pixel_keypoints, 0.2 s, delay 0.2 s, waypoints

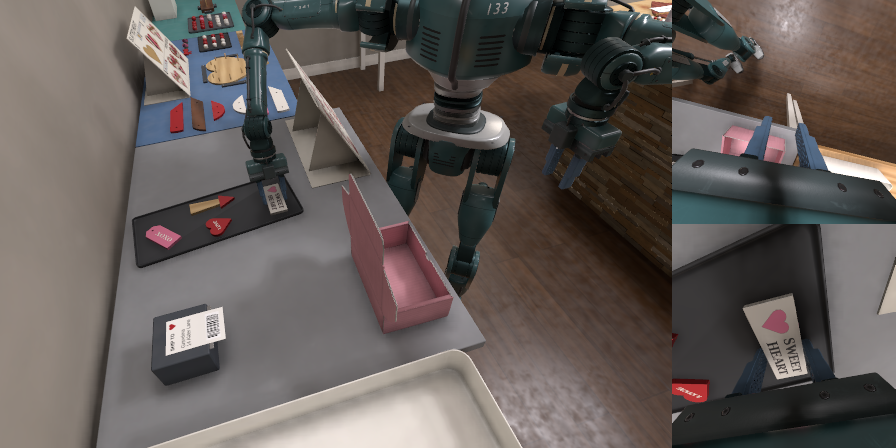R -181 -78 1127, 13 85 51, 95 -26 19, 49. L 416 -92 719, 4 70 71, 34 67 -67, 34. Base. Camera 756, -5 -70 -71

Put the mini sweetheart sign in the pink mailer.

R432383461430447464451440462 L745340502730438501709413501 B500500500
